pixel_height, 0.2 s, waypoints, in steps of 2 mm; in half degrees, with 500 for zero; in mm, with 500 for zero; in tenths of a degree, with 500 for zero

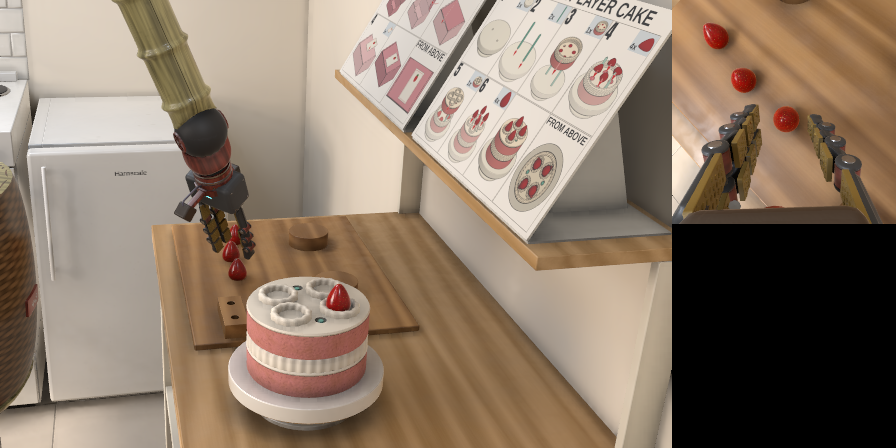R -157 639 1438, 13 88 45, 86 13 -50, 48. Base. Camera 1611, 2 38 92, 100 -4 0

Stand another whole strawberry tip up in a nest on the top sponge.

R234245482501500500500 B500500500
